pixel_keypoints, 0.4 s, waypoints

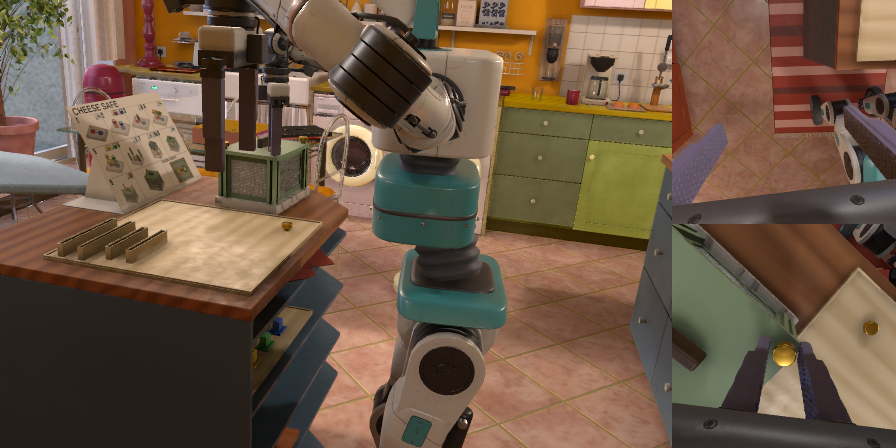R -155 -190 1559, -5 95 31, 25 32 -91, 31. L -144 -101 859, -5 95 32, 16 -31 94, 128. Base. Camera 1356, 5 -95 -32

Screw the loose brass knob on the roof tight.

R439315500440384498435389502 L396258501 B500500500
